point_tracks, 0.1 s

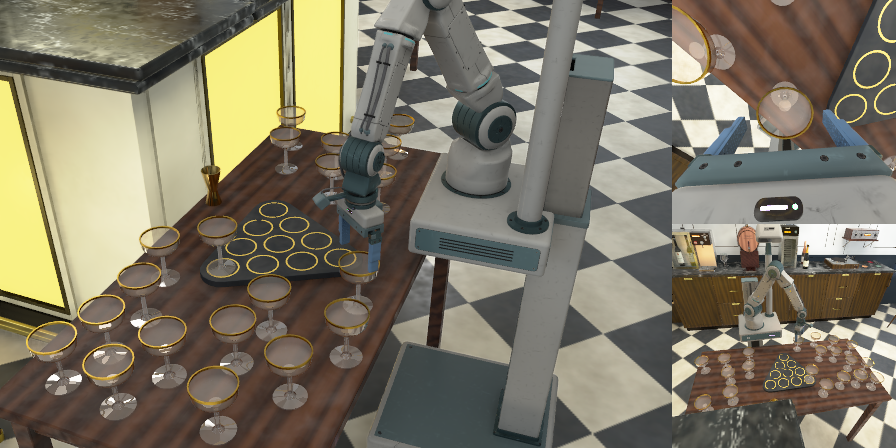R 47 58 1518, -1 85 53, -49 -47 73, 106. Base. Camera 1015, 1 -84 -54
0: (359.3, 201.5, 1.454)
1: (373.2, 266.3, 1.472)
2: (342.6, 236.3, 1.564)
base: (0.000, 0.000, 0.000)

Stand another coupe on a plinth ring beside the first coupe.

0: (359.7, 204.0, 1.458)
1: (373.7, 268.6, 1.476)
2: (343.2, 238.5, 1.568)
